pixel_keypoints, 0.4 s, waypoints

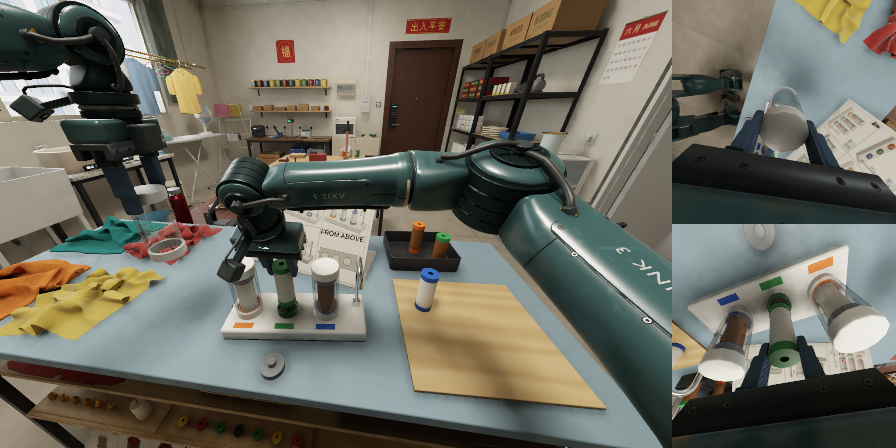R -107 90 449, 4 67 75, -99 -5 10, 36. L -310 -41 369, 0 89 46, -5 -46 89, 55. Base. Head -5 28. Camera 432, 0 -89 -46

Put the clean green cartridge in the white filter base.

R430513506452570509442569501 L279341501325451488297472512 B501500500
